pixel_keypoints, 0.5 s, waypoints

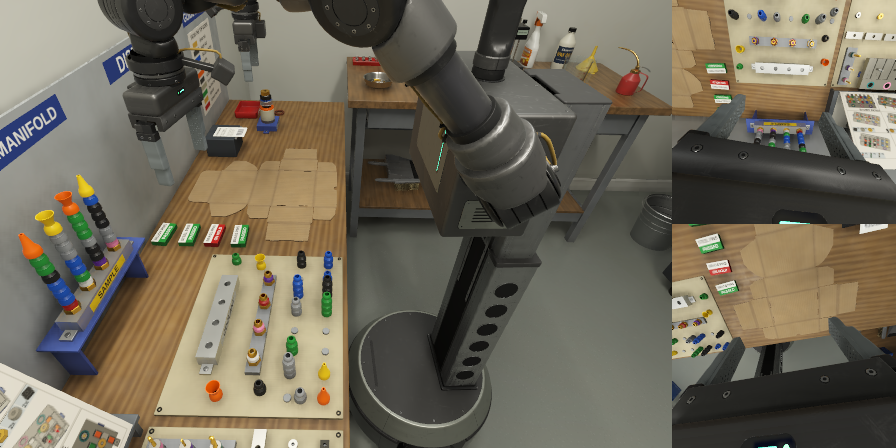R -222 -410 985, -2 76 65, -4 -65 76, 110. L -234 -101 574, -2 76 65, -19 63 -75, 96. Base. Camera 726, 2 -76 -65

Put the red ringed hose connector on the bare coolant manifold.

R409191499412280499419255499 L355375641342474686399462567
